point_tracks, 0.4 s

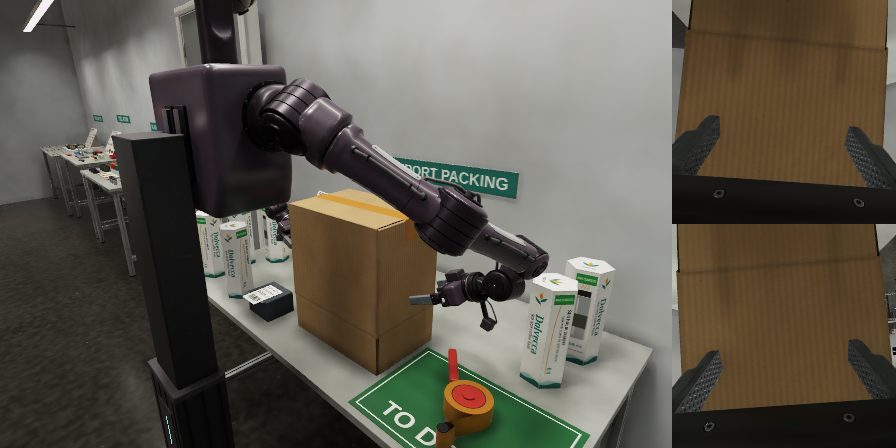R 237 174 1012, -60 21 77, -74 24 -63, 110. L -90 70 1353, 63 59 -51, 74 -24 63, 110. Base. Camera 725, -3 -95 -32
0: (467.9, 287.1, 0.919)
1: (442.0, 282.5, 1.053)
2: (412.1, 300.1, 0.971)
10: (288.9, 222.5, 1.413)
11: (323.1, 238.3, 1.394)
12: (293.6, 248.6, 1.312)
base: (0.000, 0.000, 0.000)

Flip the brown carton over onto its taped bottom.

0: (468.1, 286.8, 0.921)
1: (442.2, 282.3, 1.055)
2: (412.4, 299.8, 0.973)
10: (289.0, 222.5, 1.414)
11: (323.2, 238.3, 1.394)
12: (293.7, 248.6, 1.312)
